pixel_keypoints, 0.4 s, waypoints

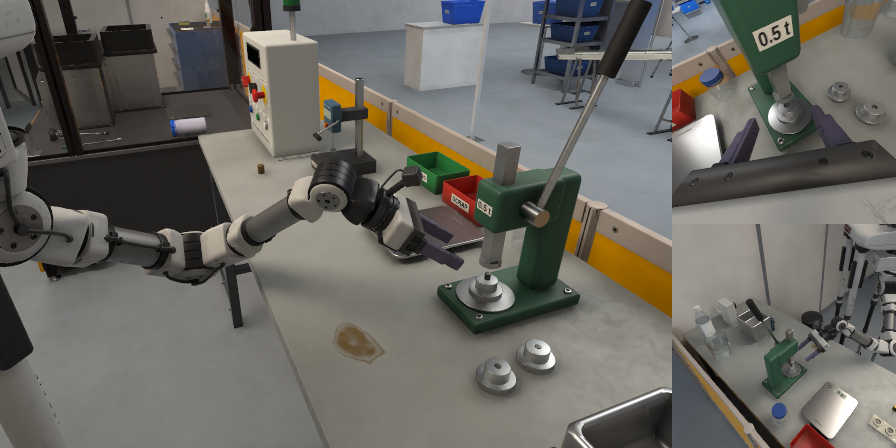R 187 40 795, 87 45 23, -1 47 -88, 74. Camera 539, -2 -88 -48

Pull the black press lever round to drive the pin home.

R567350447632390430639418421
